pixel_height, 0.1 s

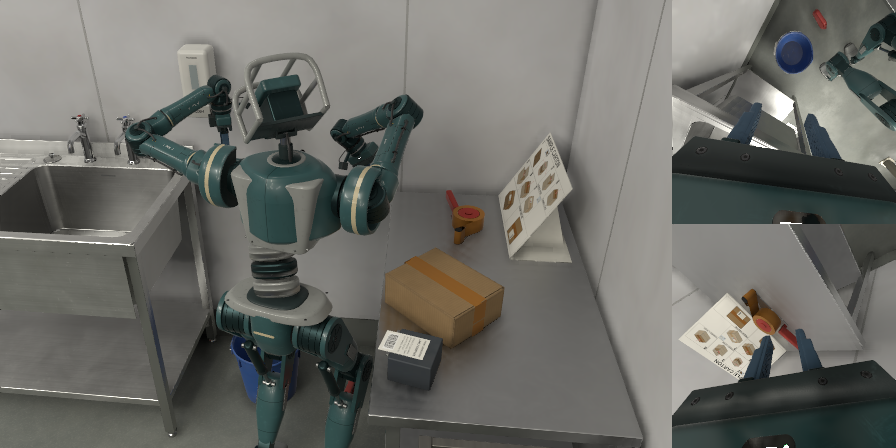R 137 977 1926, 65 76 -7, -62 58 53, 33. L -391 893 2007, -1 100 -1, 27 -1 -96, 61. Base. Camera 1174, -1 52 86, 100 2 0

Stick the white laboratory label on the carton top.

R377171222474467476500 L224145282 B500500500
